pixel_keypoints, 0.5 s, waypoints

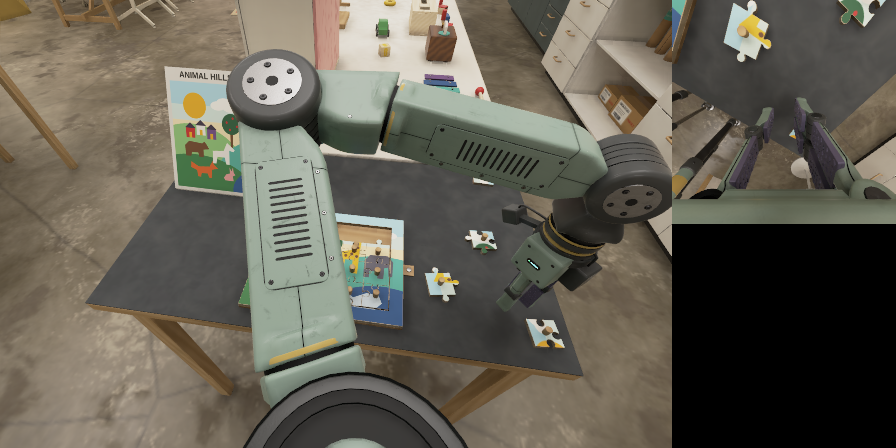R 288 116 504, -1 66 75, 88 -35 31, 26. Base. Camera 529, 0 -66 -75

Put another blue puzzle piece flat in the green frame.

R776580464714649471734631470 B500500500
